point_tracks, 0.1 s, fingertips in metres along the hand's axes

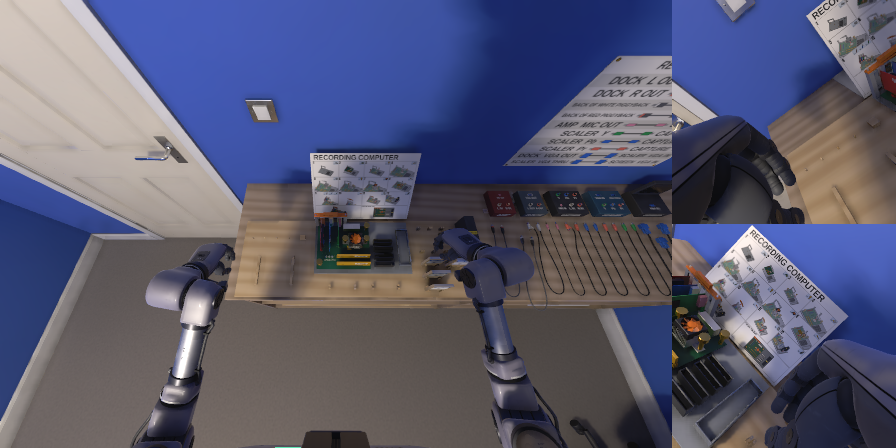R 331 85 706, 0 41 91, -26 -88 40, 12, tips 15 33 125, 22 61 125, 5 60 125, -11 41 66, -27 38 59. L -330 122 691, 0 41 91, 3 91 -41, 21, tips 15 -29 125, 22 -65 125, 5 -64 125, -11 -40 66, -27 -37 59. Base. Head 0 66. Camera 926, 0 -41 -91
0: (459.1, 236.5, 0.597)
1: (442.2, 254.9, 0.700)
2: (437.6, 245.4, 0.713)
3 thumb: (0.015, 0.033, 0.125)
4 index: (0.022, 0.061, 0.125)
5 middle: (0.005, 0.060, 0.125)
6 ring: (-0.011, 0.041, 0.066)
7 little: (-0.027, 0.038, 0.059)
10: (208.0, 251.0, 0.581)
11: (226.9, 269.1, 0.682)
12: (229.1, 256.1, 0.699)
13 thumb: (0.015, -0.029, 0.125)
14 index: (0.022, -0.065, 0.125)
15 middle: (0.005, -0.064, 0.125)
16 ring: (-0.011, -0.040, 0.066)
17 little: (-0.027, -0.037, 0.059)
base: (0.000, 0.000, 0.000)
head: (0.002, 1.148)

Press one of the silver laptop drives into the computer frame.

0: (459.2, 236.4, 0.597)
1: (442.3, 254.8, 0.700)
2: (437.7, 245.3, 0.713)
4 index: (0.022, 0.060, 0.125)
7 little: (-0.027, 0.037, 0.059)
10: (208.2, 250.9, 0.581)
11: (227.1, 268.9, 0.682)
12: (229.3, 256.0, 0.699)
15 middle: (0.005, -0.065, 0.125)
16 ring: (-0.012, -0.040, 0.065)
base: (-0.037, 0.037, -0.002)
